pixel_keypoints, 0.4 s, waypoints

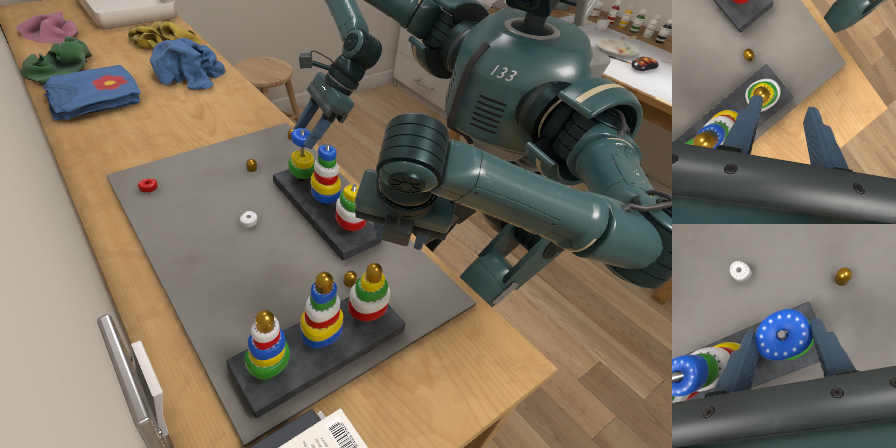R -66 -190 987, -56 73 39, -39 -65 65, 52. L 89 15 637, 7 40 92, 95 25 -18, 43. Base. Camera 700, 6 -72 -69

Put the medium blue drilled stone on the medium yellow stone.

R499319526475403520462371529 L569456500 B500500500
